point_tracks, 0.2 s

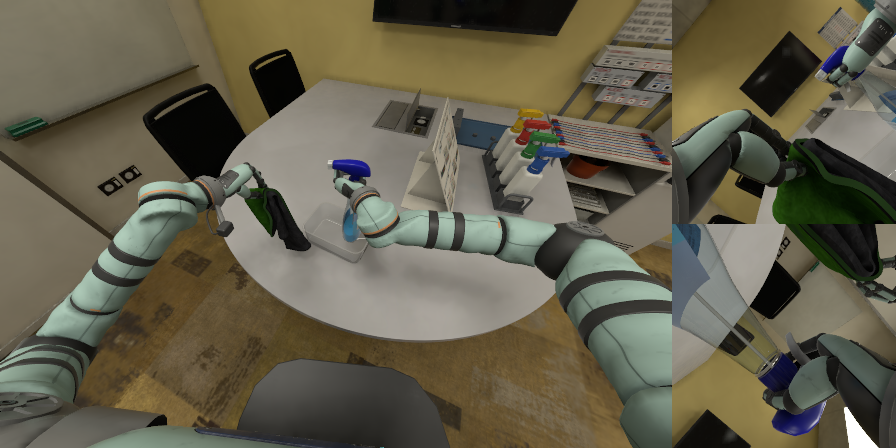R 46 -136 570, 30 -71 64, -95 -21 21, 22, tips 14 22 104, 18 60 104, 3 53 104. L -175 -87 534, 29 13 95, -41 91 0, 4, tips 17 -22 105, 18 -40 105, 3 -37 105. Base. Head 5 46. Camera 657, -1 -63 -78
0: (339.4, 200.0, 0.493)
1: (360.9, 170.9, 0.565)
2: (345.1, 168.2, 0.574)
3: (0.014, 0.022, 0.104)
4: (0.018, 0.060, 0.104)
5: (0.003, 0.053, 0.104)
10: (223.1, 168.3, 0.420)
11: (259.7, 190.9, 0.534)
12: (263.8, 181.8, 0.534)
13: (0.017, -0.022, 0.105)
14: (0.018, -0.040, 0.105)
15: (0.003, -0.037, 0.105)
base: (0.000, 0.000, 0.000)
head: (0.094, 0.805)

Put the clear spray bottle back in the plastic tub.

0: (339.1, 209.5, 0.518)
1: (357.2, 180.2, 0.592)
2: (347.5, 178.5, 0.598)
3: (0.014, 0.030, 0.102)
4: (0.018, 0.056, 0.105)
5: (0.003, 0.052, 0.104)
10: (223.2, 168.4, 0.420)
11: (260.1, 190.4, 0.533)
12: (263.6, 182.6, 0.533)
13: (0.015, -0.053, 0.093)
14: (0.014, -0.021, 0.094)
15: (0.005, -0.029, 0.100)
head: (0.092, 0.805)
